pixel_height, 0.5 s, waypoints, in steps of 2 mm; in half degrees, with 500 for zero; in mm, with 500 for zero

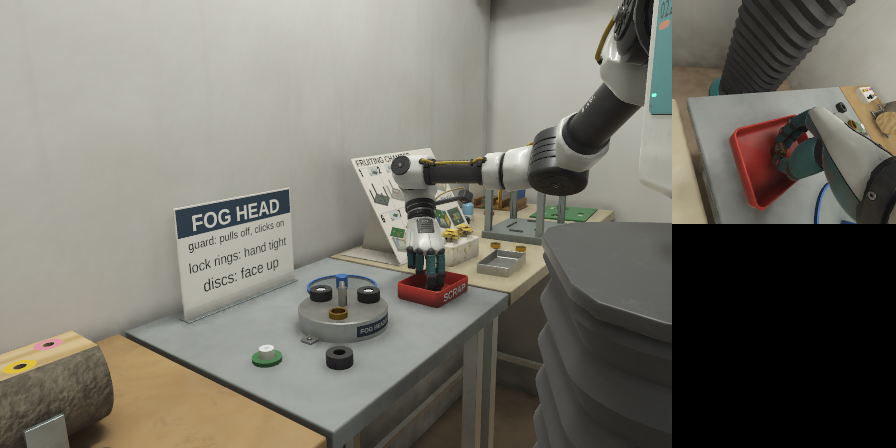R 190 348 987, -1 100 0, -1 0 -100, 17, tips 15 31 124, 24 63 125, 6 63 126, -10 43 56, -22 42 51. Camera 1234, -1 21 98, 100 3 0

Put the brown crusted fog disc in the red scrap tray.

R431282443500500500505t500496500i500503500m500503500r500500500l501499501
